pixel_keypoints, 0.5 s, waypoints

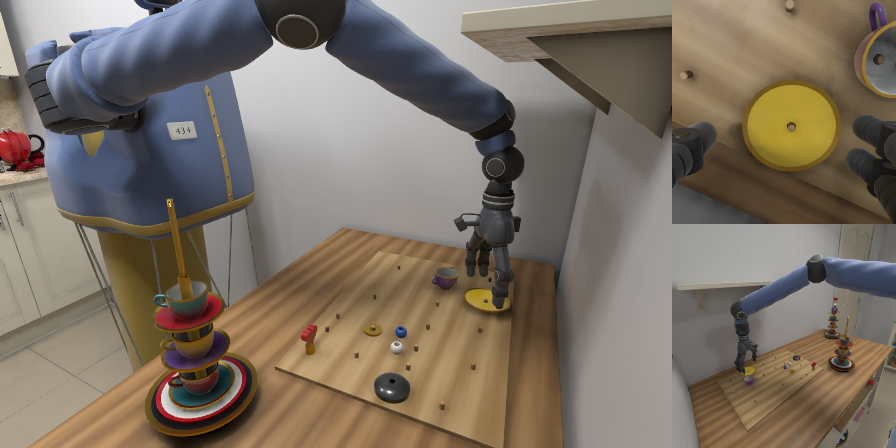R 337 130 807, 3 94 34, 3 -34 94, 107, tips 0 -66 177, 15 64 178, -15 64 178. Base. Camera 475, -1 -94 -35

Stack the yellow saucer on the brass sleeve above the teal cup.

R658514511661612507641567513t500499500i500500500m500500500 B500500500
